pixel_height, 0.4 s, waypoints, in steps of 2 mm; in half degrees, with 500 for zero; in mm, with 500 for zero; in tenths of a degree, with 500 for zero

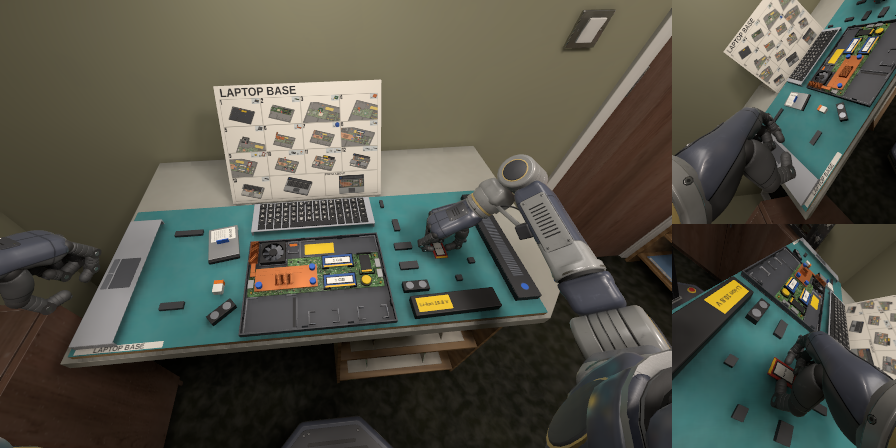R 243 562 400, 0 100 0, -100 0 -9, 14, tips 17 26 106, 17 67 108, 6 43 68, -10 40 61, -21 39 55. L -383 387 204, 0 100 0, -34 0 -94, 7, tips 18 -31 106, 18 -63 108, 6 -44 74, -10 -40 66, -21 -39 60. Base. Camera 1430, 0 76 65, 100 0 0

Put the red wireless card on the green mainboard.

R436246441499500500486t500506498i501493498m500500496r500500499l500501497 L077289521500502499501t500501500i500500500m500500500r500500500l500500500 B500500500
